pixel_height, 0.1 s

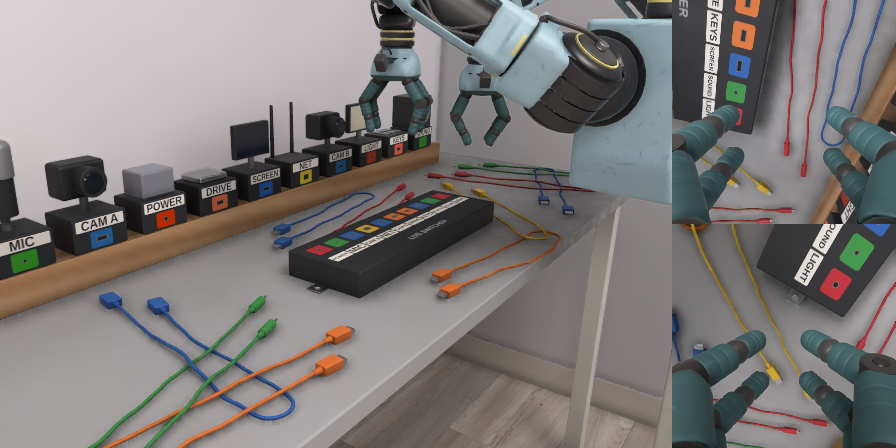R 267 223 1179, 1 100 0, -99 1 14, 24, tips 19 -20 131, 19 20 131, -19 20 131, -19 -20 131. L 106 195 1139, 0 100 -1, -91 0 41, 63, tips 19 38 131, 19 -40 132, -19 -40 132, -19 40 131. Base. Camera 369, 0 32 95, 100 0 0

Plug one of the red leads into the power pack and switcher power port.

R478160095500525500501t500500500i500500500m500500500r500500500 L401144125502500500479t500488500i500511500m500511500r500489500 B500500500
